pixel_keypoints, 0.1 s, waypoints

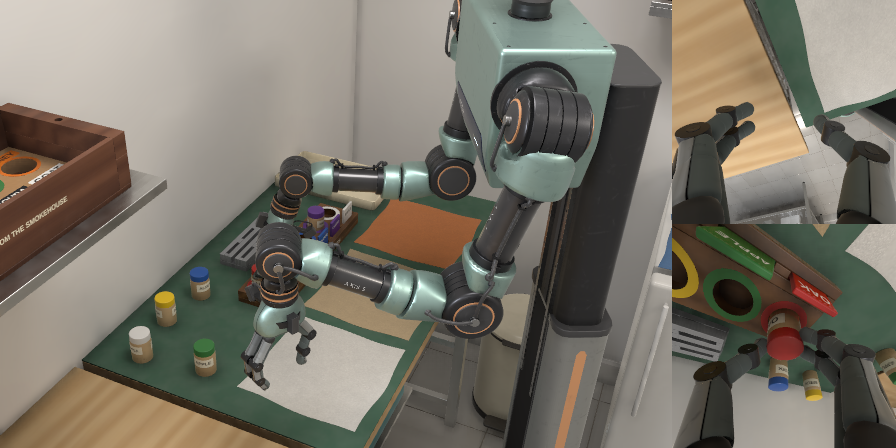R -162 95 1755, -34 82 46, 15 53 -83, 32, tips 0 -25 146, 12 24 146, -12 24 147. L -92 240 1345, -2 84 54, 77 -33 54, 66, tips 0 42 146, 12 -41 146, -12 -41 146. Base. Camera 1106, 2 -84 -54

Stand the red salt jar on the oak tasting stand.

R442498501425557497426572504t500517494i500487496m500485495 L443628500464696499425727501t500501499i500500500m500500500
